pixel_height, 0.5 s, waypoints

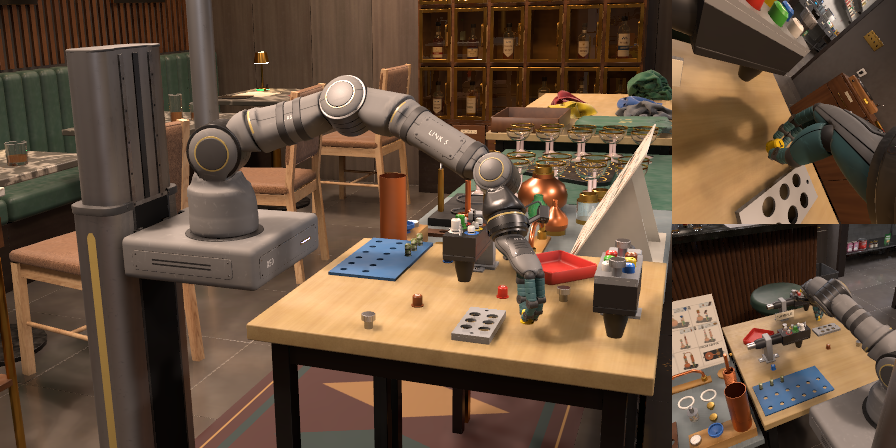R 277 457 1194, 0 100 0, 16 0 -99, 11, tips 13 29 105, 20 53 106, 6 52 105. Base. Camera 488, -1 25 97, 100 3 0

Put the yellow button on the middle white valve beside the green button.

R516271080501436500489t501505499i500498499m500497499
